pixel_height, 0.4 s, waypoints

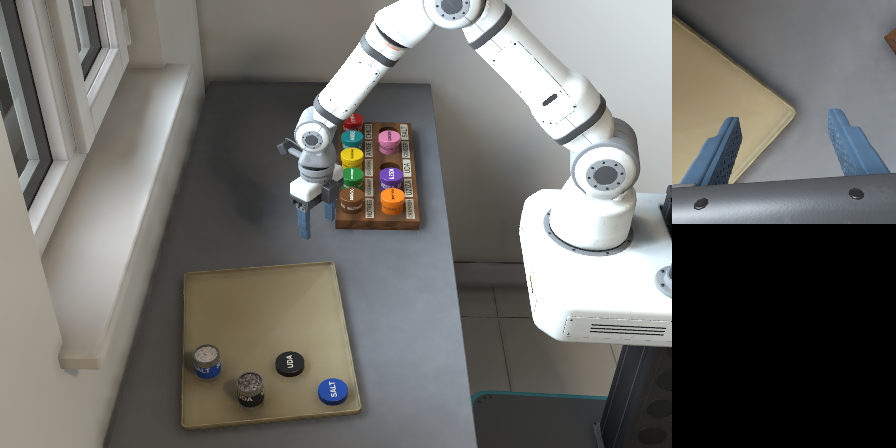R -34 1089 1394, 0 100 1, 63 -1 78, 66. Base. Camera 1196, 0 62 79, 100 0 0

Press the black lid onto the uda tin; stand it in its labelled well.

R302273108500497500500 B500500500
